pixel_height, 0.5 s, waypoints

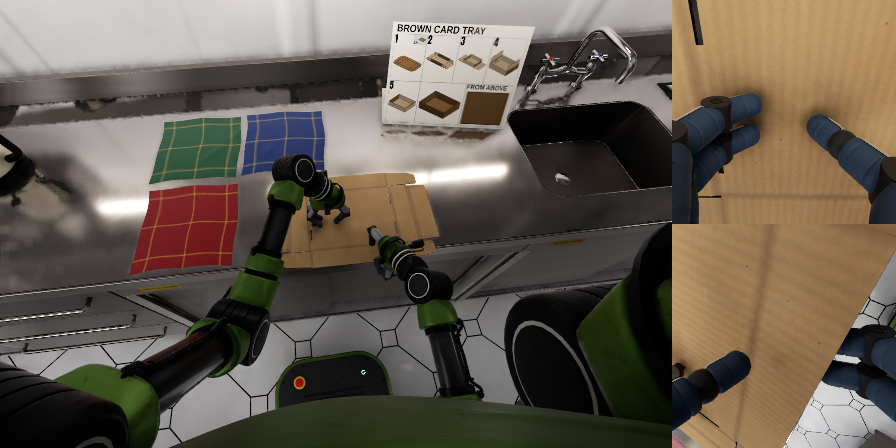R 107 769 335, -24 88 41, 40 48 -78, 40, tips 0 -29 129, 12 29 131, -12 28 131. L -22 754 429, 0 100 1, 100 0 3, 30, tips 0 24 145, 12 -23 146, -12 -23 146. Base. Camera 773, 0 88 48, 100 0 0

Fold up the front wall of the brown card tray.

R375248020489500495499t500500500i500499499m500500499 L327222011499500500503t500501501i500500500m500498502 B500500500
